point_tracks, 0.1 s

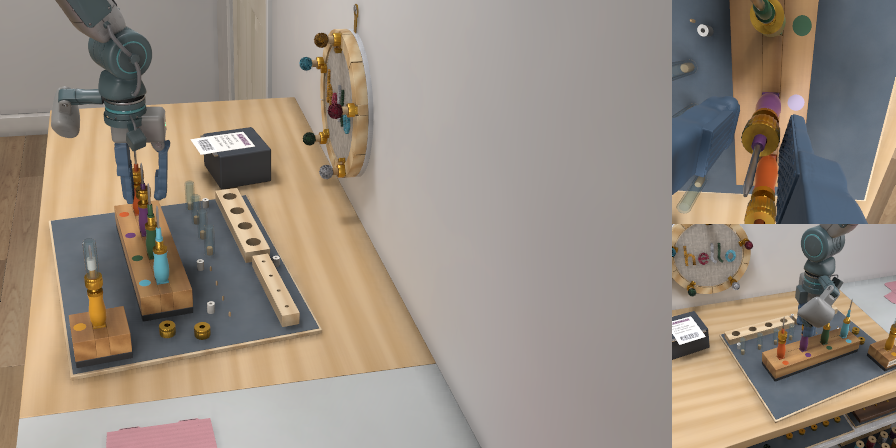R -338 -51 1423, -4 86 51, -99 3 -12, 33. Base. Camera 822, 4 -86 -51
0: (126.5, 126.5, 1.362)
1: (149.1, 191.9, 1.426)
2: (116.5, 192.6, 1.420)
base: (0.000, 0.000, 0.000)

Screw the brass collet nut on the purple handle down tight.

0: (127.4, 127.9, 1.357)
1: (148.5, 190.2, 1.431)
2: (118.3, 198.1, 1.404)
